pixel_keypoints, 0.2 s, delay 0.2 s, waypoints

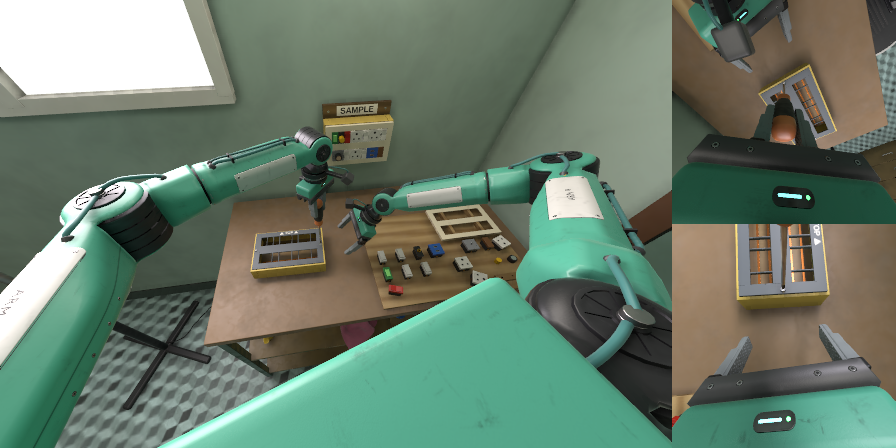R 32 50 793, -57 56 60, -20 -80 56, 100. L -54 -43 679, 0 66 75, -54 63 -56, 28. Base. Head -24 49. Camera 712, 0 -66 -75

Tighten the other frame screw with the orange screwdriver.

R530490499 L479429498481480509482474488 B500500500 E501500
